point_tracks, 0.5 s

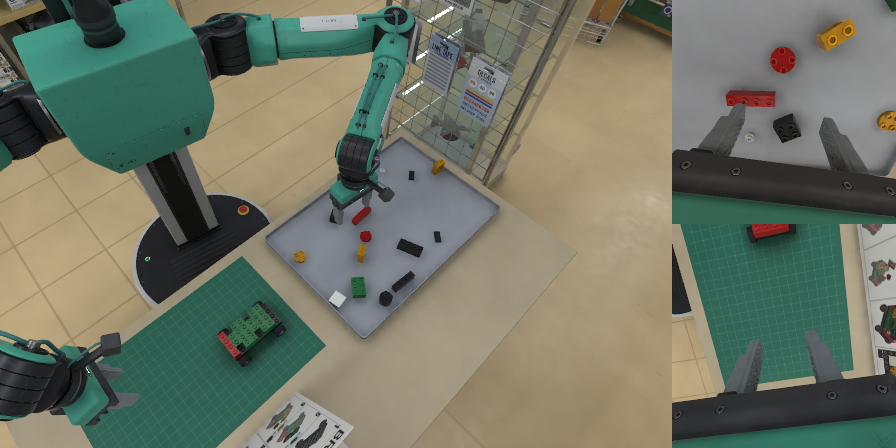R -360 274 715, 18 38 91, 68 61 -40, 46. L 41 -34 1077, -1 55 83, -78 52 -35, 79. Base. Camera 963, 1 -55 -84
0: (66.7, 382.6, 0.606)
1: (111.4, 371.0, 0.728)
2: (130.3, 400.9, 0.702)
10: (353.5, 179.3, 0.977)
11: (336.2, 219.6, 1.059)
12: (366.0, 199.8, 1.094)
base: (0.000, 0.000, 0.000)

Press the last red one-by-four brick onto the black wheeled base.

0: (66.7, 382.6, 0.605)
1: (111.4, 371.1, 0.727)
2: (130.3, 401.0, 0.700)
10: (365.0, 172.0, 1.010)
11: (349.3, 213.2, 1.090)
12: (373.9, 190.9, 1.131)
